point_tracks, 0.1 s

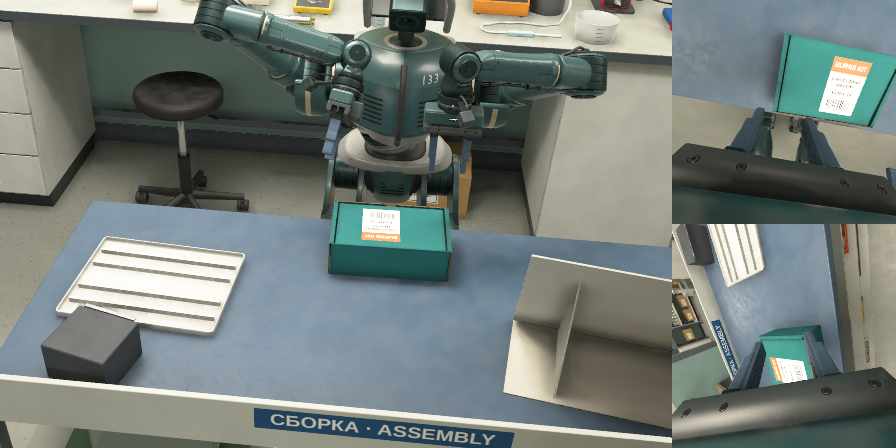R -14 -151 1682, -26 96 -7, 6 8 99, 50. L 220 -116 1595, -4 86 50, -99 -9 8, 50. Base. Camera 1013, 3 -82 -57
0: (343.6, 95.6, 1.689)
1: (327.2, 147.5, 1.647)
2: (329.6, 153.4, 1.716)
10: (453.4, 107.1, 1.535)
11: (428.8, 162.5, 1.598)
12: (464.2, 165.6, 1.593)
base: (0.000, 0.000, 0.000)

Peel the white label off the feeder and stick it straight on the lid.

done
